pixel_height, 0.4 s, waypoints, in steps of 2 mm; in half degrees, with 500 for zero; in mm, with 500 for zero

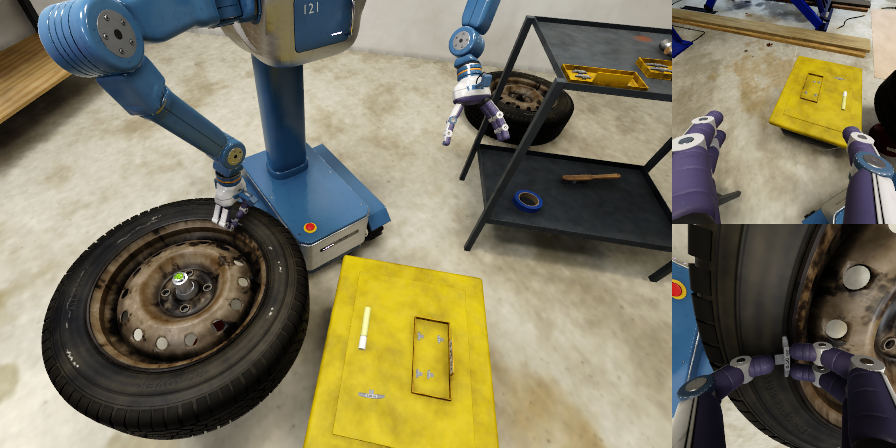R -260 728 607, -8 99 -8, -47 -11 -88, 14, tips 0 -18 130, 12 13 131, -12 13 131. L 370 514 724, 12 65 -75, -99 5 -12, 126, tips 0 75 145, 12 -74 147, -12 -74 147. Camera 1239, 2 77 64, 100 -3 0

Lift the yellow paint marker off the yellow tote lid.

R232213271500500501514t500495500i500509499m500509499 L474136362
